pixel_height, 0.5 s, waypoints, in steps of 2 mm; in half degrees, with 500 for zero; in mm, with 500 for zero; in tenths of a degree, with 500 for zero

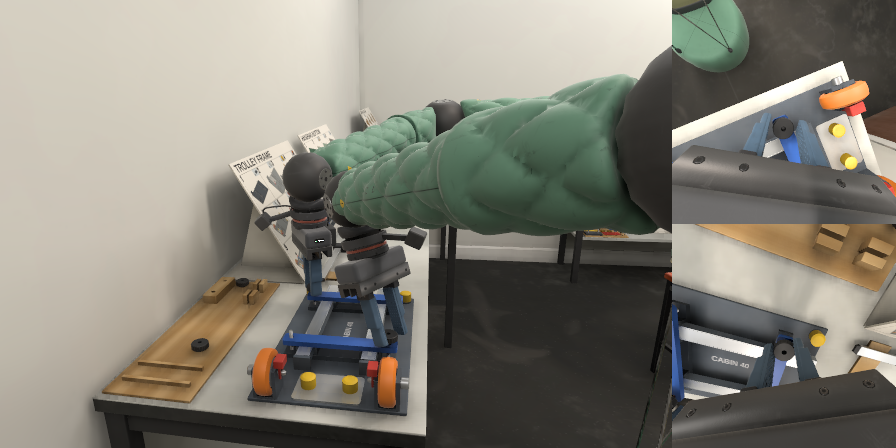R -55 364 810, 0 100 -1, -32 1 95, 27. L 70 361 623, 24 94 -24, -72 0 -70, 36. Base. Camera 1218, -1 29 96, 100 3 0

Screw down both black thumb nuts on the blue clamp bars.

R312285427501500501473 L388323435526500525500 B500500500
